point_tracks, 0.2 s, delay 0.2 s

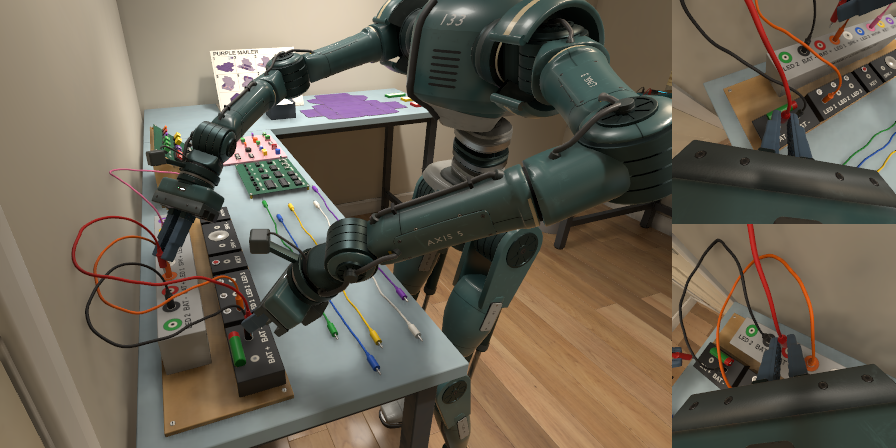R -285 47 729, -34 92 -20, -87 -23 44, 11. L -117 138 632, -65 51 56, 33 -47 82, 11. Base. Camera 1365, 0 -88 -48
0: (193.2, 186.2, 0.753)
1: (170.6, 253.5, 0.723)
2: (157.7, 248.8, 0.736)
10: (304.9, 282.0, 0.565)
11: (259.1, 311.4, 0.645)
12: (248.7, 325.2, 0.620)
base: (0.000, 0.000, 0.000)

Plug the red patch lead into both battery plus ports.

0: (195.4, 197.3, 0.764)
1: (170.9, 263.2, 0.736)
2: (162.5, 260.0, 0.744)
10: (305.7, 300.0, 0.579)
11: (259.0, 329.2, 0.654)
12: (252.5, 338.4, 0.637)
